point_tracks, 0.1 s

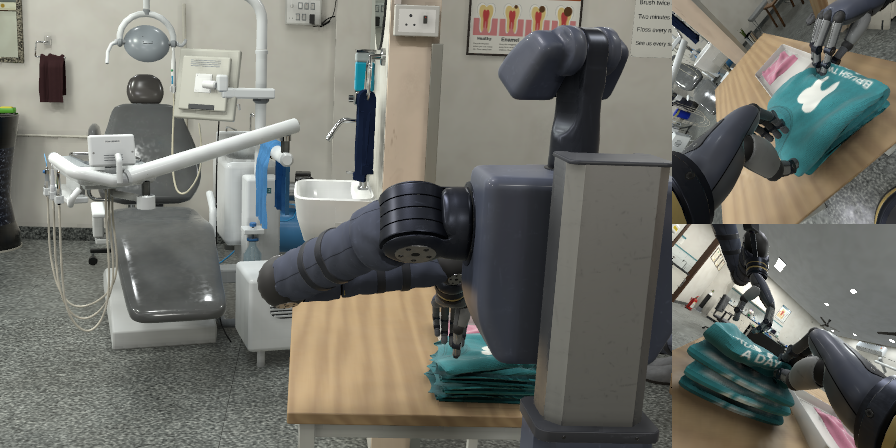R 399 253 1825, -81 57 16, -59 -79 -14, 0, tips 17 40 125, 22 56 127, 4 52 128, -12 47 122, -27 49 109. L 242 243 1734, -3 97 23, -19 22 -96, 43, tips 15 -18 124, 21 -76 125, 4 -76 125, -13 -76 121, -28 -79 109. Base. Camera 705, 3 -98 -21
0: (573.2, 311.5, 1.806)
1: (527.3, 346.8, 1.827)
2: (522.0, 339.4, 1.824)
3: (0.017, 0.040, 0.125)
4: (0.022, 0.056, 0.127)
5: (0.004, 0.052, 0.128)
6: (-0.012, 0.047, 0.122)
7: (-0.027, 0.049, 0.109)
10: (459.8, 287.2, 1.707)
11: (455.4, 350.4, 1.704)
12: (457.2, 339.3, 1.764)
13: (0.015, -0.018, 0.124)
14: (0.021, -0.076, 0.125)
15: (0.004, -0.076, 0.125)
16: (-0.013, -0.076, 0.121)
17: (-0.028, -0.079, 0.109)
base: (0.000, 0.000, 0.000)

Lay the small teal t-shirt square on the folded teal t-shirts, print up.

0: (573.2, 312.0, 1.807)
1: (527.3, 347.3, 1.827)
2: (522.0, 339.9, 1.824)
3: (0.020, 0.078, 0.104)
4: (0.019, 0.030, 0.115)
5: (0.005, 0.036, 0.119)
10: (459.7, 287.7, 1.707)
11: (455.3, 350.9, 1.704)
12: (457.1, 339.8, 1.764)
16: (-0.013, -0.077, 0.121)
17: (-0.027, -0.079, 0.109)
